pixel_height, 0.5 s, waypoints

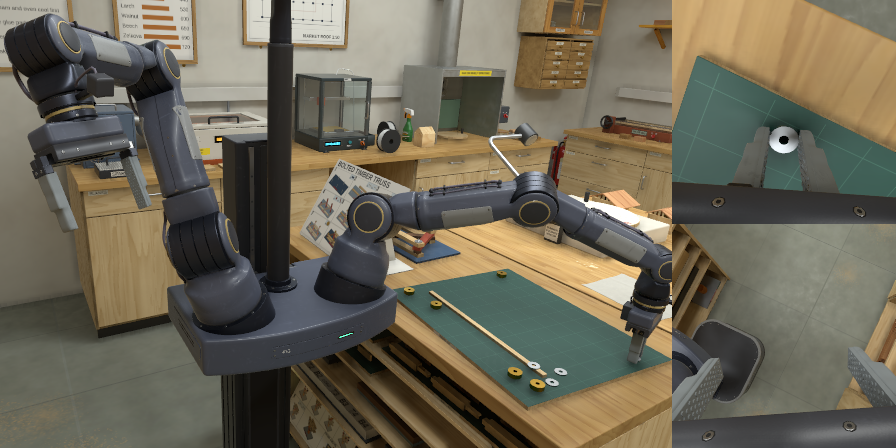R -297 234 687, 36 91 -20, -48 0 -88, 110. L 705 647 1044, 0 100 0, -68 0 -73, 25. Base. Camera 675, 1 33 94, 100 -4 0

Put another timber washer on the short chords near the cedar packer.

R106209440 L606314082500500500488
